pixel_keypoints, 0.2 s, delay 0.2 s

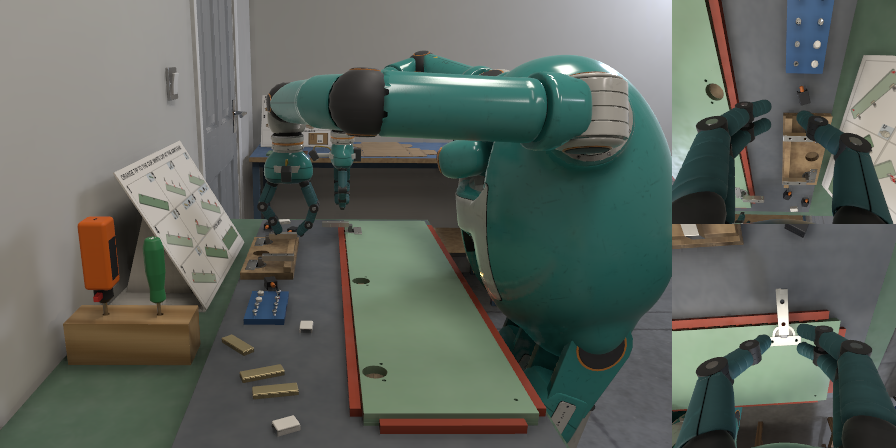R 15 -59 1471, 0 95 30, -1 -30 95, 28, tips 0 -23 145, 12 22 146, -12 22 146. L -89 5 1119, 0 96 27, -100 0 2, 28, tips 0 23 145, 12 -22 146, -12 -22 146. Base. Camera 461, 1 -96 -27

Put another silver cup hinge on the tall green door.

R505394500505468498505460502t500500500i500500500m500500500 L441413541432505524452497556t500500500i500499500m500500500
